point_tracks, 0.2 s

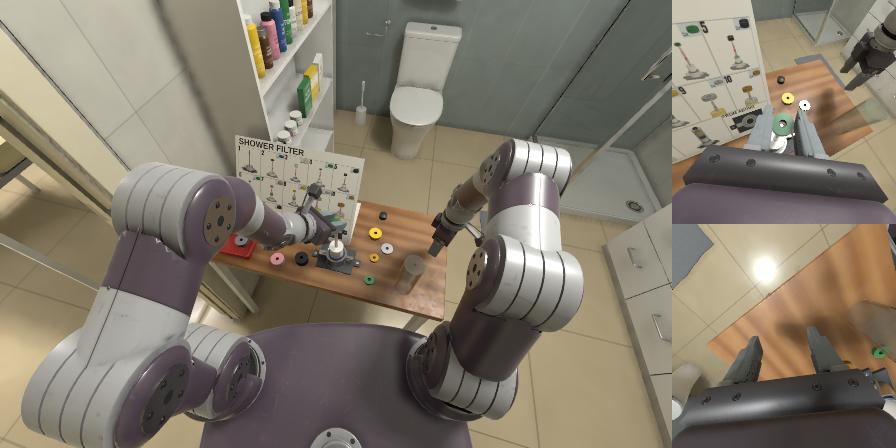R 319 62 845, 0 56 83, -64 64 -43, 64. L 2 -8 730, 58 -10 81, 68 61 -41, 31. Base. Head 0 56. Camera 827, 0 -56 -83
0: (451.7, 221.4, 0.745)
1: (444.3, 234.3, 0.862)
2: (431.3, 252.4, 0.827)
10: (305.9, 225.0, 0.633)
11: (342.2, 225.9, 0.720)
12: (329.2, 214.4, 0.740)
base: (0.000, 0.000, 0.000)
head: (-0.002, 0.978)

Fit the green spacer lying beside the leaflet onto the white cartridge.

0: (451.7, 221.5, 0.745)
1: (444.3, 234.3, 0.862)
2: (431.3, 252.4, 0.827)
10: (306.0, 226.1, 0.637)
11: (340.8, 225.7, 0.726)
12: (330.3, 216.5, 0.743)
head: (-0.001, 0.976)
